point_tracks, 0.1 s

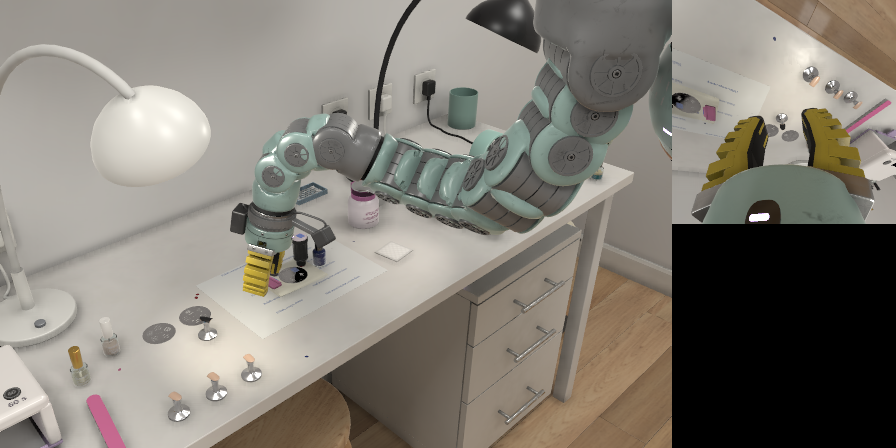R -111 79 1019, -17 86 48, -23 44 -87, 39. Camera 718, -2 -87 -50
0: (272.2, 206.3, 0.962)
1: (268.2, 265.3, 1.045)
2: (255.6, 285.1, 0.993)

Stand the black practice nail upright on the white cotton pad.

0: (243.1, 187.9, 0.955)
1: (241.7, 247.8, 1.040)
2: (226.5, 266.6, 0.990)
